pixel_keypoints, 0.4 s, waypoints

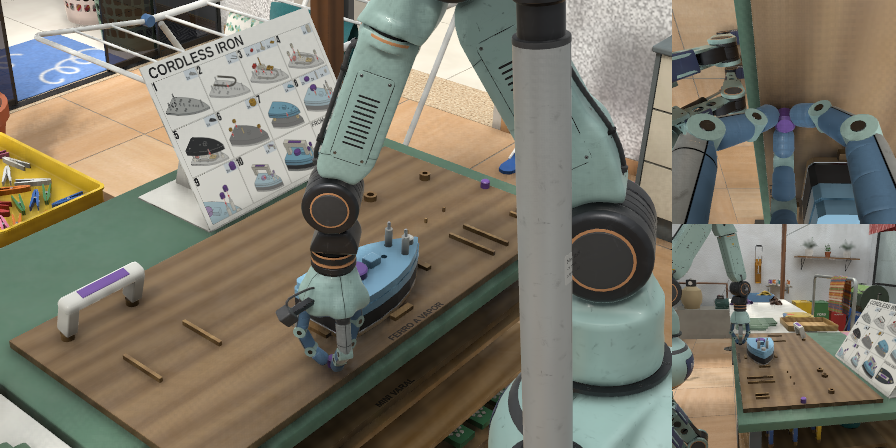R -3 183 1423, 0 87 50, -31 -48 82, 11, tips 0 -13 145, 13 7 146, -11 6 146. Base. Camera 912, 0 -86 -50

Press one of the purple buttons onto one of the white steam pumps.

R513494501515613504511601498t500513493i481490488m519490487
